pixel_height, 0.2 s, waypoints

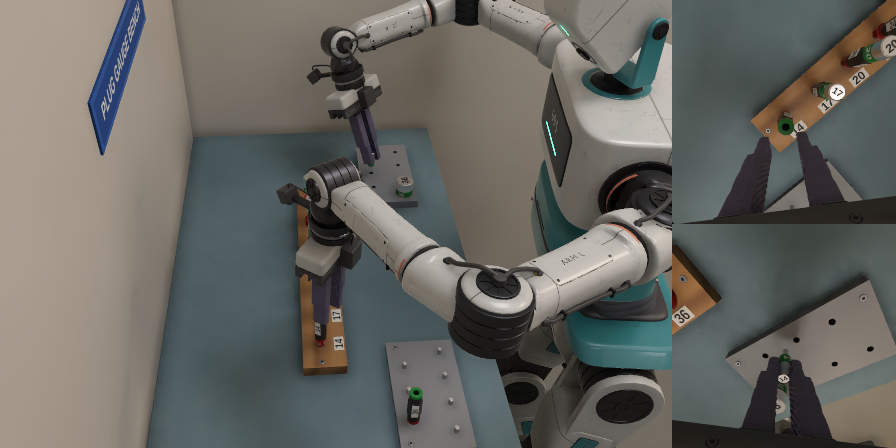R 74 916 1315, 28 94 -21, 61 0 80, 13. L -17 865 814, -4 100 3, 49 0 87, 31. Base. Camera 991, 0 65 76, 100 0 0

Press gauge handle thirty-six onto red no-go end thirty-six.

R370157098500513500487 L343318129506512509501 B500500500
